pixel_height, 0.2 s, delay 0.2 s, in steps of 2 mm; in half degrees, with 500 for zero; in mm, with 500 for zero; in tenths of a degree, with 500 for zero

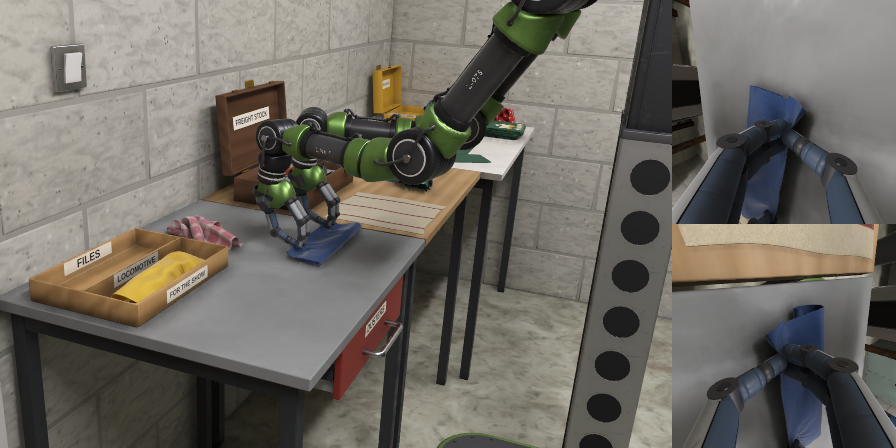R 6 551 1606, 46 87 -20, 79 -50 -35, 0, tips 0 -5 143, 12 6 144, -12 6 145. L -57 549 1459, 47 86 -17, -82 50 29, 0, tips 0 6 146, 12 -4 147, -12 -4 147. Base. Camera 1381, 2 33 94, 100 -5 0

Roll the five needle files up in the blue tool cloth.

R325221415499499500500t500500499i500500500m500501500 L294240415500501500500t500497496i500501497m500502497 B500500500
